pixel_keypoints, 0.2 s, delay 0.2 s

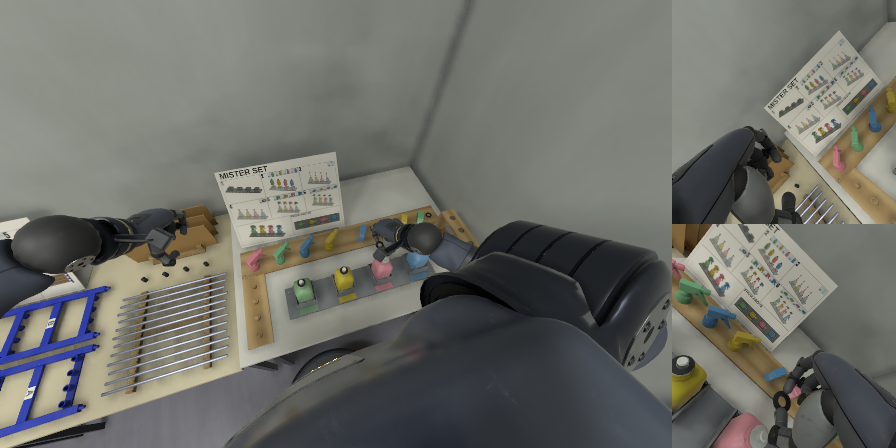R 137 66 738, 0 55 84, -44 -75 49, 10, tips 17 29 107, 18 63 108, 7 45 62, -10 43 56, -22 42 51. L -336 46 518, 0 56 83, 5 83 -55, 24, tips 16 -20 106, 17 -74 107, 6 -44 74, -10 -40 66, -21 -39 59. Base. Head -31 56. Camera 829, 0 -56 -83

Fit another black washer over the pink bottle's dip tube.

R556518507549551509546543502t500505498i501494498m500500500r500499500l501499500 L310481500343542504348519497t500500500m500500500r500500500l500500499
